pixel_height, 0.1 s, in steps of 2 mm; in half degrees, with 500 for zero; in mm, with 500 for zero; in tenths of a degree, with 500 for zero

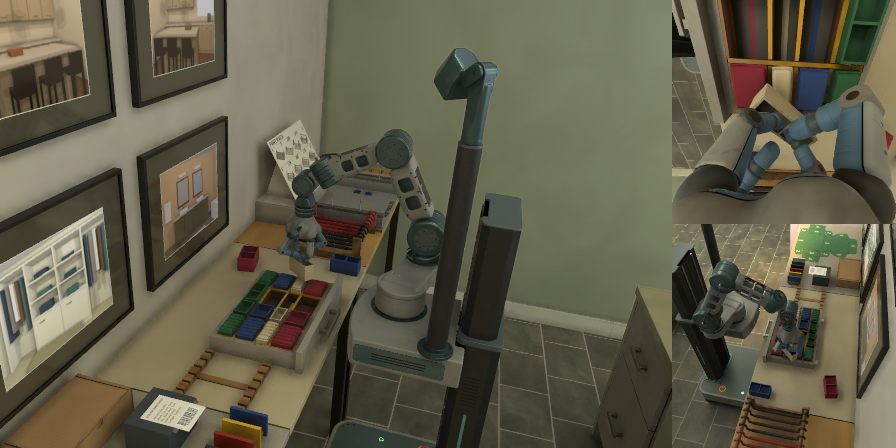R -50 843 1573, 0 100 1, -54 -1 84, 0, tips 0 -8 157, 21 0 125, 0 12 158, -21 0 124. Base. Camera 1749, 3 41 91, 100 -7 0

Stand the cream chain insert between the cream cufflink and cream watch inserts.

R297265453499519500499t500504498i500500500m500494497r500500500 B500500500
